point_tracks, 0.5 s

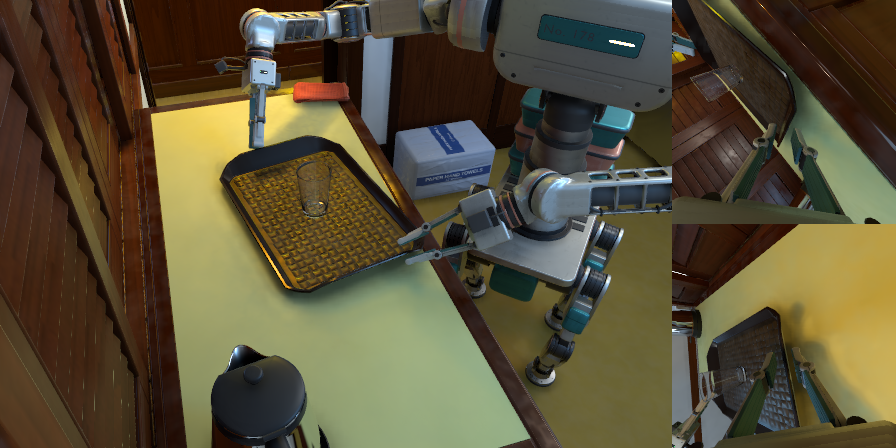R -188 -198 1387, -3 100 -1, -37 -1 93, 27. L 144 47 1117, -85 37 37, 35 93 -11, 27. Camera 834, 0 -75 -67
0: (257.0, 88.3, 1.388)
1: (257.8, 137.8, 1.365)
2: (252.9, 140.3, 1.409)
10: (470.3, 224.6, 1.073)
11: (415.5, 259.3, 1.114)
12: (406.5, 236.3, 1.120)

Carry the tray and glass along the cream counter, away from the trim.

0: (251.8, 58.8, 1.353)
1: (252.5, 109.2, 1.330)
2: (247.7, 112.7, 1.374)
10: (485.9, 199.5, 1.022)
11: (428.0, 236.8, 1.064)
12: (418.5, 212.8, 1.069)
